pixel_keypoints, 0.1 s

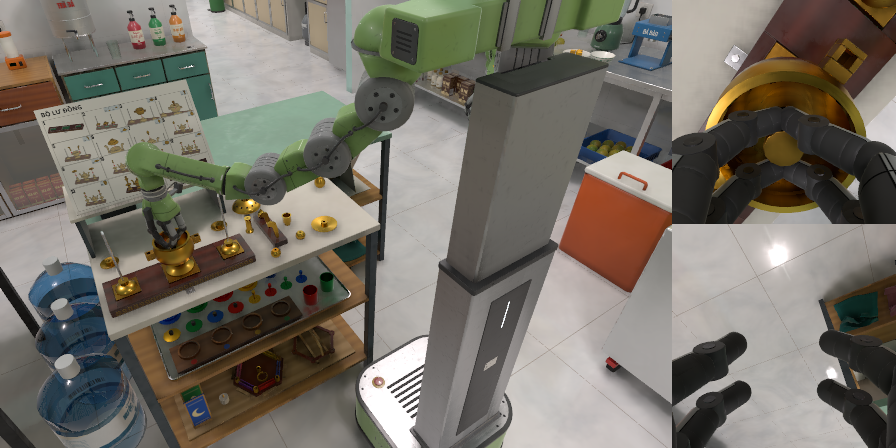R 504 -370 1556, 0 62 78, -99 10 -8, 45, tips 18 -31 147, 18 31 147, -18 30 147, -18 -31 147. L -451 44 1222, 3 78 62, 92 23 -33, 0, tips 19 3 145, 18 -6 146, -18 -4 146, -18 5 146. Base. Camera 901, -3 -79 -61

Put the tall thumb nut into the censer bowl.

R652296500653339500633341500t500500500i500500500m500500500r500500500 L325472502t499470479i500542466m500542465r500458466 B500500500
